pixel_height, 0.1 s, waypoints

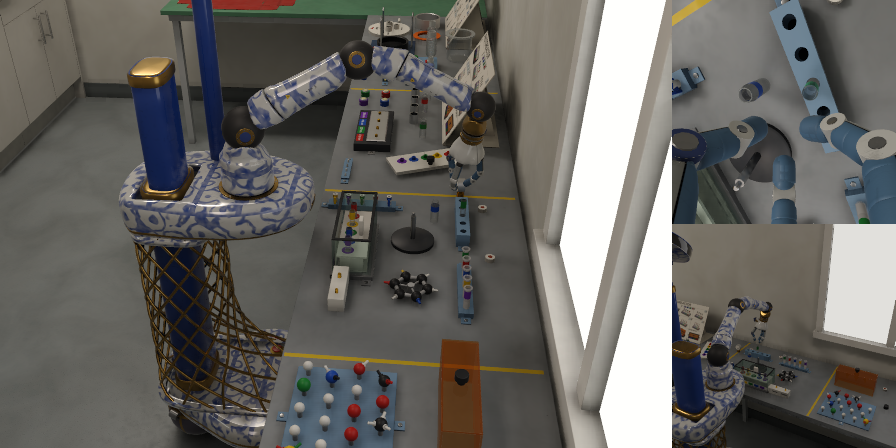R 319 1011 1737, -11 97 22, 47 24 -85, 28, tips 0 -22 147, 19 11 147, -19 11 147. Base. Camera 1173, -1 55 83, 100 1 0

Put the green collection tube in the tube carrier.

R463191119501504499500t500500500i499500499m500500500 B500500500
